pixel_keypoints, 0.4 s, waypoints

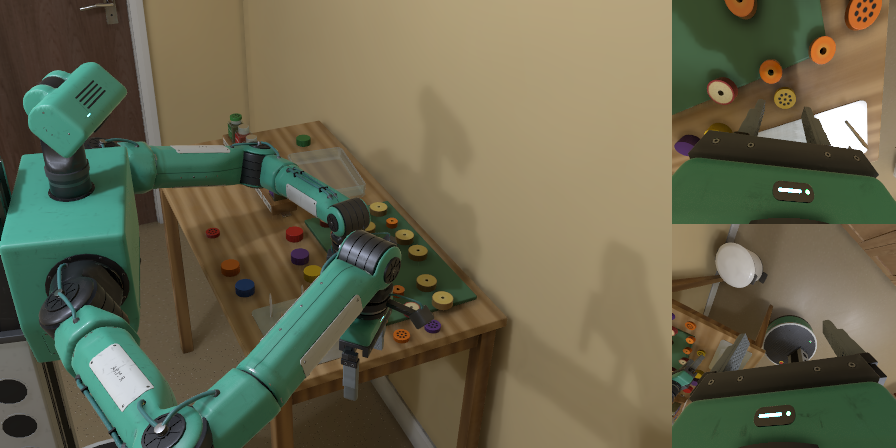R 45 224 1237, -1 83 56, -37 51 -77, 110. L 25 160 1761, -1 84 55, -14 54 -83, 55. Base. Camera 1154, 1 -83 -55

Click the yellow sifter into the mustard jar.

R530623500 L512558511511638511511606511 B500500500
